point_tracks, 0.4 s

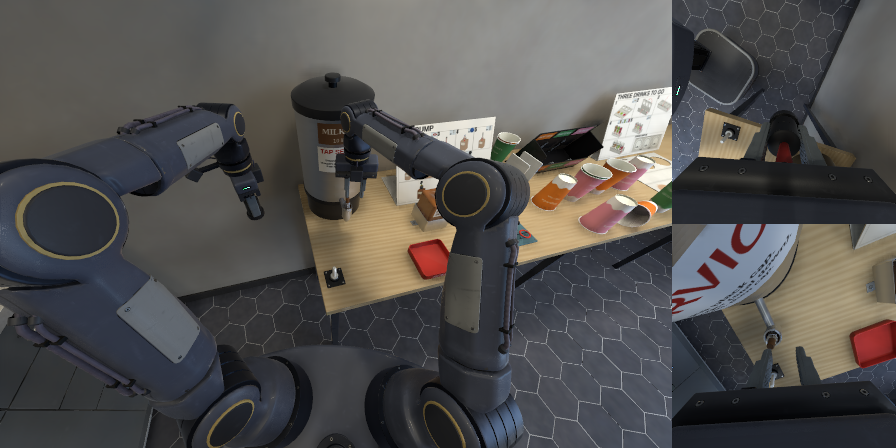R 56 -94 677, 1 65 76, 100 4 -4, 32. L -219 -47 594, 0 64 77, -49 -67 56, 36. Base. Camera 672, 0 -64 -77
0: (355.9, 157.3, 0.585)
1: (344.9, 191.6, 0.678)
2: (362.0, 192.2, 0.676)
10: (237.4, 167.7, 0.502)
11: (249.4, 198.8, 0.610)
12: (255.4, 212.2, 0.579)
base: (0.000, 0.000, 0.000)

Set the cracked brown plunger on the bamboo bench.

0: (348.4, 156.4, 0.590)
1: (338.3, 190.5, 0.683)
2: (355.2, 191.1, 0.681)
10: (237.8, 167.7, 0.502)
11: (250.2, 199.9, 0.607)
12: (255.1, 210.9, 0.581)
